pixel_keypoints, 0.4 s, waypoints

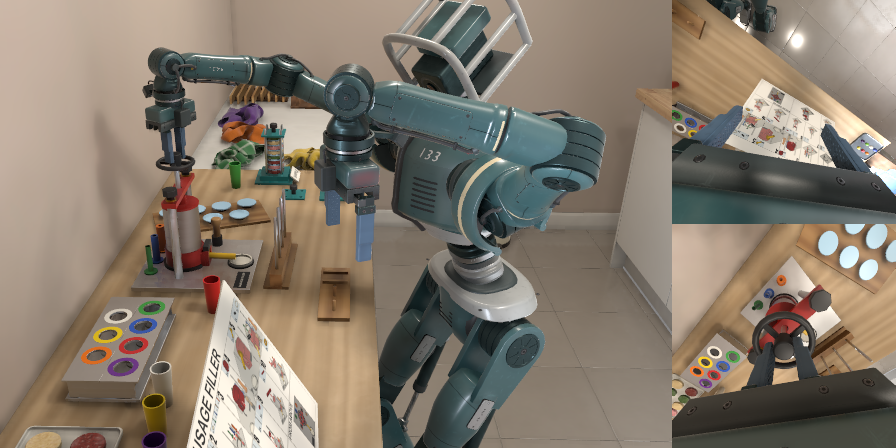R -367 -157 1550, -1 90 44, 53 -37 77, 26. L 16 14 978, -1 90 43, 35 41 -84, 110. Base. Camera 826, 1 -90 -43

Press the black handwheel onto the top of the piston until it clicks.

R335324502337402508343398496 L511396500 B500500500
